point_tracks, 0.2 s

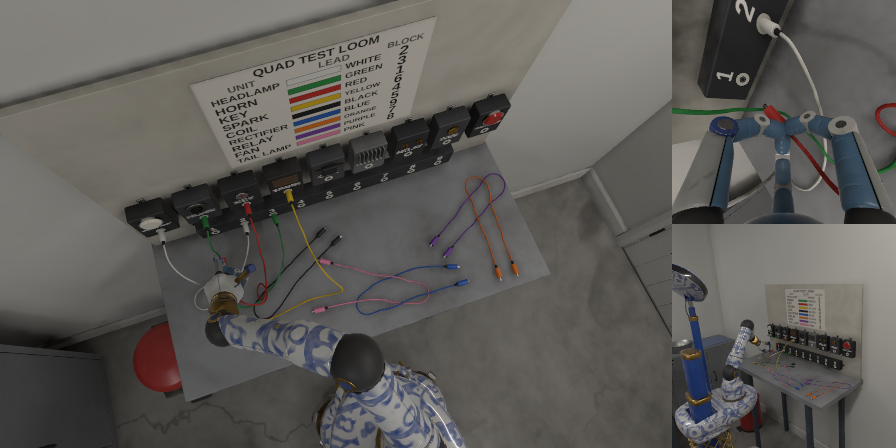R -288 117 1183, -20 -41 89, 22 87 45, 0, tips 0 -6 130, 8 4 134, -9 3 134. Base. Camera 1225, 0 -32 -95
0: (223.2, 293.6, 1.076)
1: (222.7, 265.0, 1.178)
2: (225.3, 271.4, 1.187)
3: (0.000, -0.006, 0.130)
4: (0.008, 0.004, 0.134)
5: (-0.009, 0.003, 0.134)
base: (0.000, 0.000, 0.000)

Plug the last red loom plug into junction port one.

0: (220.9, 281.0, 1.088)
1: (219.5, 251.5, 1.187)
2: (223.7, 262.1, 1.202)
3: (0.000, 0.008, 0.119)
4: (-0.017, -0.009, 0.108)
5: (0.016, -0.009, 0.109)
